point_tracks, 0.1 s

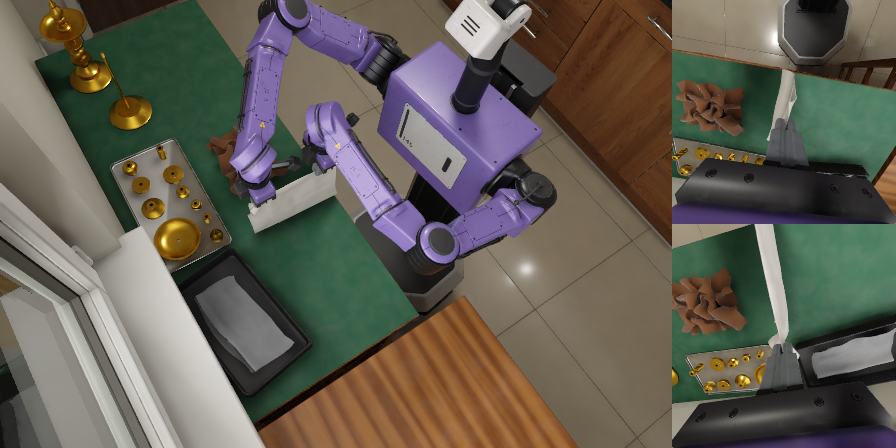R -183 -57 1236, -9 36 93, 53 81 -26, 2. L -40 -136 1281, -10 36 93, 52 81 -26, 2. Base. Camera 1335, 7 -41 -91
0: (254.4, 176.2, 1.125)
1: (254.7, 195.1, 1.239)
2: (259.2, 202.5, 1.233)
10: (322.1, 142.6, 1.170)
11: (320.8, 170.9, 1.278)
12: (316.1, 163.7, 1.284)
base: (0.000, 0.000, 0.000)

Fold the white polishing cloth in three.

0: (260.6, 189.7, 1.136)
1: (259.8, 206.9, 1.250)
2: (263.9, 213.8, 1.246)
10: (327.7, 156.4, 1.181)
11: (325.1, 182.1, 1.291)
12: (320.9, 175.6, 1.296)
